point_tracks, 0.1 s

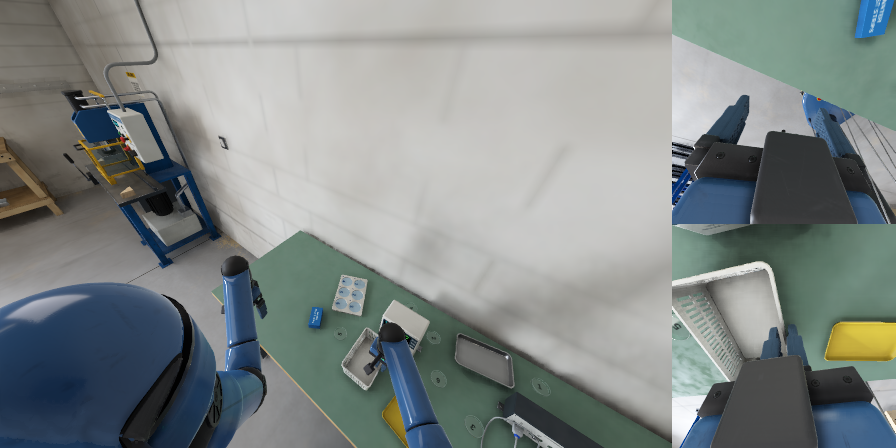R 163 509 809, -2 78 63, 79 39 -47, 13. L -308 309 823, 0 79 62, 90 27 -34, 94. Base. Camera 1784, 0 -79 -62
0: (385.4, 349.6, 0.734)
1: (376.1, 360.6, 0.817)
2: (384.3, 367.0, 0.802)
10: (243.0, 287.3, 0.748)
11: (263.6, 313.5, 0.803)
12: (239.5, 301.2, 0.842)
base: (0.000, 0.000, 0.000)

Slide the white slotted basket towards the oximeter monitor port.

0: (385.1, 349.2, 0.735)
1: (374.5, 359.2, 0.821)
2: (385.8, 368.0, 0.799)
10: (243.0, 287.2, 0.749)
11: (263.6, 313.4, 0.804)
12: (239.5, 301.2, 0.842)
